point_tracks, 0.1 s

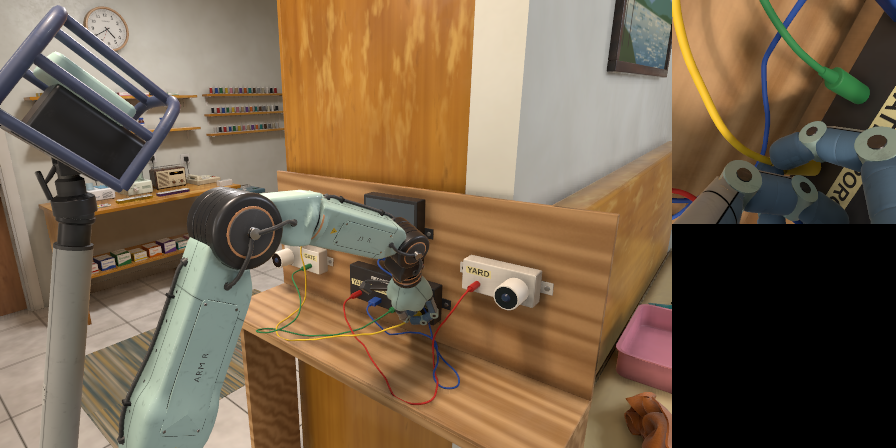R 172 217 986, 19 73 66, 63 -60 49, 16, tips 0 29 102, 9 -5 127, -8 -6 126. Base. Camera 1393, -3 -96 -27
0: (407.4, 285.8, 0.907)
1: (407.0, 325.4, 0.977)
2: (415.9, 313.9, 0.994)
3: (0.000, 0.029, 0.102)
4: (0.009, -0.005, 0.127)
5: (-0.008, -0.006, 0.126)
base: (0.000, 0.000, 0.000)

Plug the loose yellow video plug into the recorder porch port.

0: (410.9, 284.2, 0.916)
1: (411.9, 321.3, 0.990)
2: (417.4, 314.3, 1.001)
4: (-0.006, -0.001, 0.120)
5: (0.006, -0.001, 0.120)
